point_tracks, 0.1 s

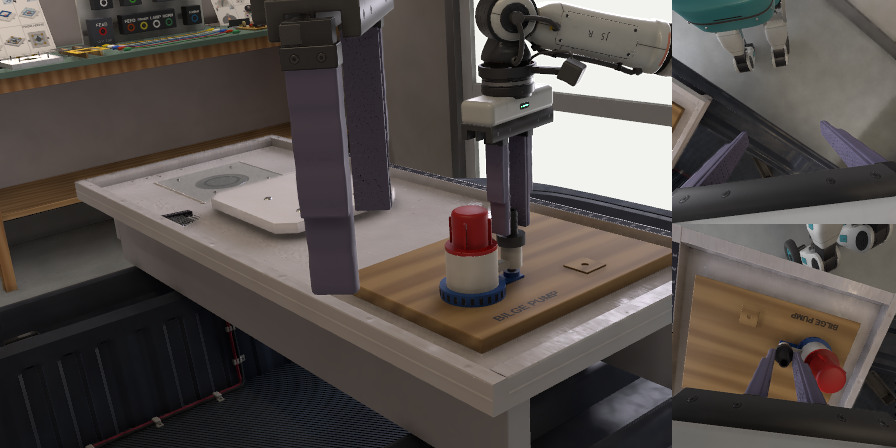R 225 -5 1115, 9 94 32, -72 28 -63, 31. L 12 1 516, 9 94 32, -18 33 -93, 128. Base. Camera 1250, -9 -94 -32
0: (507.6, 128.1, 1.076)
1: (521.2, 214.1, 1.131)
2: (497.8, 224.9, 1.099)
10: (337.2, 19.8, 0.477)
11: (331.5, 272.9, 0.447)
12: (372.3, 188.5, 0.584)
base: (0.000, 0.000, 0.000)

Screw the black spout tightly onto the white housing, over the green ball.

0: (507.5, 128.2, 1.077)
1: (515.6, 216.5, 1.124)
2: (503.5, 222.6, 1.106)
